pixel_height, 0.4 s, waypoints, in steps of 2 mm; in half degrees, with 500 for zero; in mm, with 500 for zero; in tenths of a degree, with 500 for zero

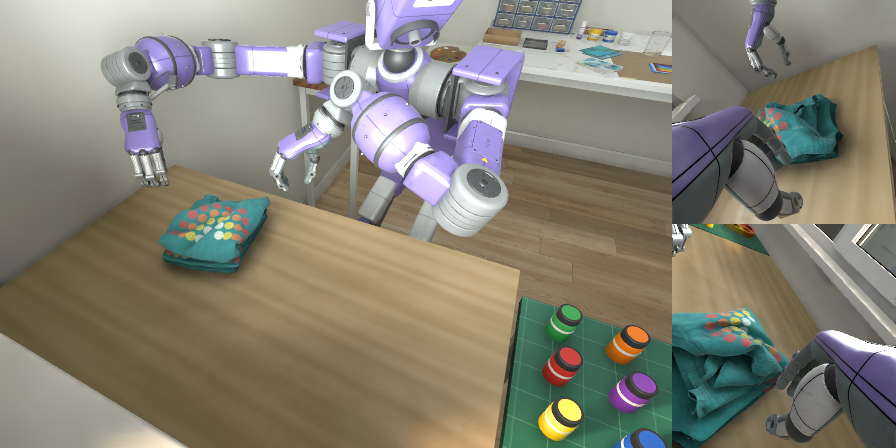R -383 472 680, 0 100 0, 28 0 -96, 31, tips 15 24 124, 21 70 125, 4 70 125, -13 71 122. L -89 479 670, -8 100 -3, 98 8 21, 34, tips 15 -23 124, 21 -71 125, 4 -72 125, -13 -72 121. Base. Camera 1404, 0 67 74, 100 1 0

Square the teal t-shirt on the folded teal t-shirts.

R161174466500500500499t500500500i500500500m500500500r500500500 L263189437494522496501t500500500i500500500m500500500r500500500 B500500500
